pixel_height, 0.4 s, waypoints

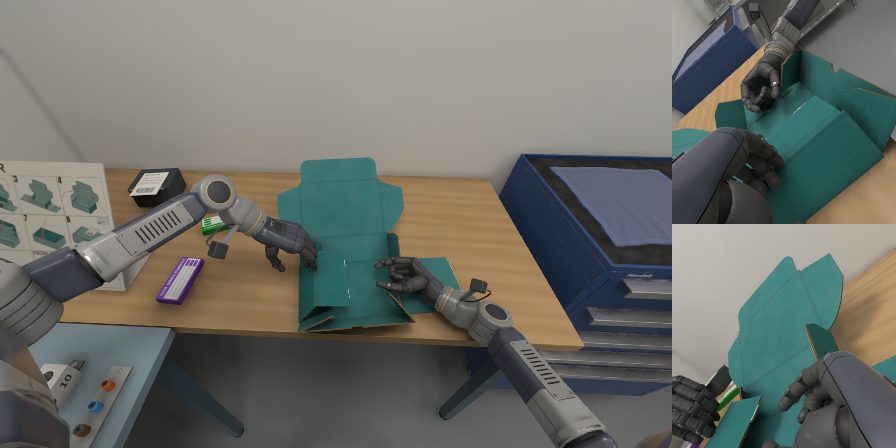R 103 536 379, -100 9 3, 2 -4 100, 17, tips 15 24 124, 15 69 125, 7 43 74, -10 40 66, -21 39 60. L -99 518 387, 7 100 1, -100 7 2, 50, tips 15 -20 124, 16 -94 124, 4 -74 126, -13 -74 122, -27 -77 109. Base. Camera 587, 0 70 71, 100 0 0

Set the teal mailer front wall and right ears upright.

R380273051500500501499t500500500i500499500m500500500l500500499 L289274046499502511476t500500500i505549492m501499499r500499500l500501500 B500500501
